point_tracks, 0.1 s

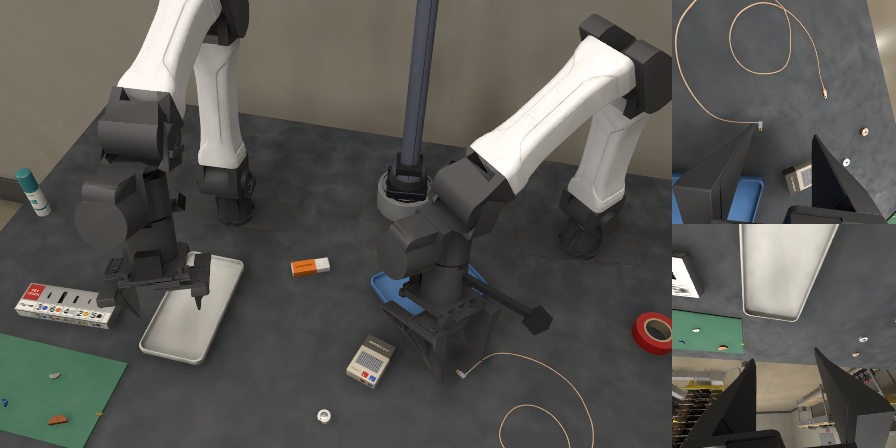R -223 107 766, 4 93 38, 98 -10 15, 75. L 165 185 763, -2 89 45, -80 26 -54, 75. Camera 757, 0 -67 -75
0: (153.6, 220.0, 0.721)
1: (130.9, 307.8, 0.759)
2: (204.0, 299.1, 0.773)
10: (470.2, 286.4, 0.709)
11: (433.6, 376.7, 0.738)
12: (482.3, 348.7, 0.789)

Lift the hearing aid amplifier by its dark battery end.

0: (152.4, 221.0, 0.719)
1: (129.5, 311.4, 0.751)
2: (203.0, 297.8, 0.777)
10: (454.0, 279.7, 0.719)
11: (415.9, 367.3, 0.750)
12: (471.7, 345.8, 0.792)
